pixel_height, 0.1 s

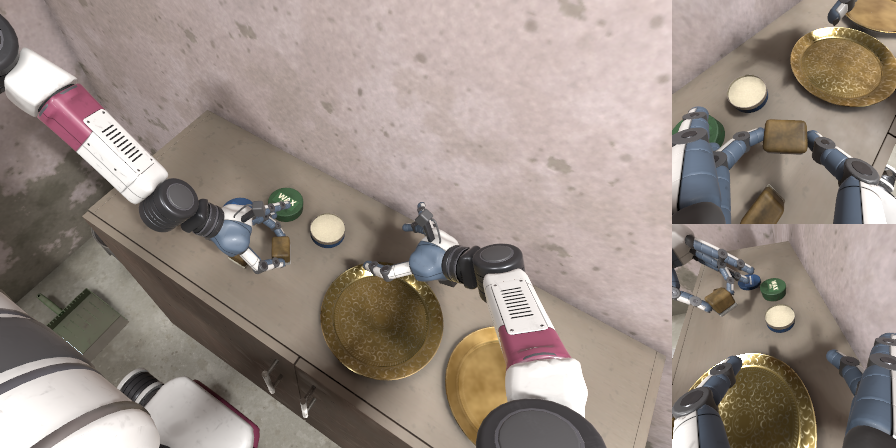R 128 715 404, -57 62 54, 68 0 73, 98, tips 0 -58 145, 23 100 131, 0 57 147, -23 102 130. L -91 751 420, 69 72 8, 5 7 -100, 42, tips 0 32 145, 23 -88 141, 0 -28 146, -23 -84 143. Camera 837, 3 84 54, 100 -3 0

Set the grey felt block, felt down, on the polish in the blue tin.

R390246121500500500501t500500500i500502498m500500500r500500500 L290232089500503500485t500484496i500500500m500522493r500496497
